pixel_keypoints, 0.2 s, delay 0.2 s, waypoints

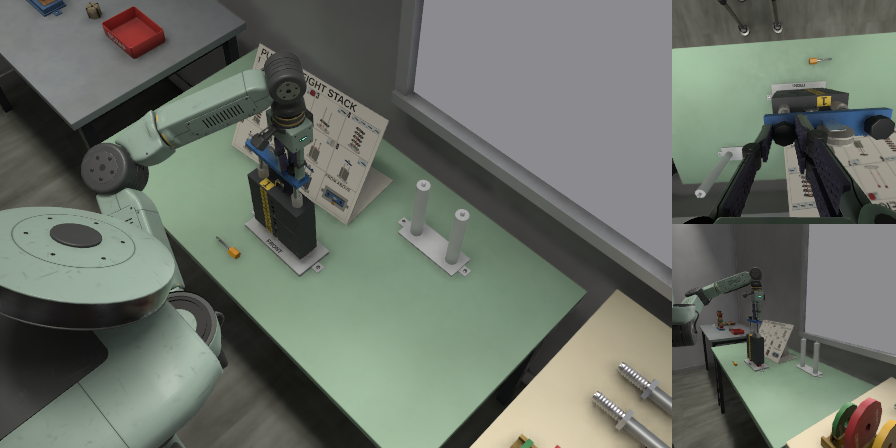R -88 -119 1398, 1 57 82, -64 -63 45, 27. Base. Camera 1418, -1 -57 -82

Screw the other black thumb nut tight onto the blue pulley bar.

R453353500466425498448400501 B500499500
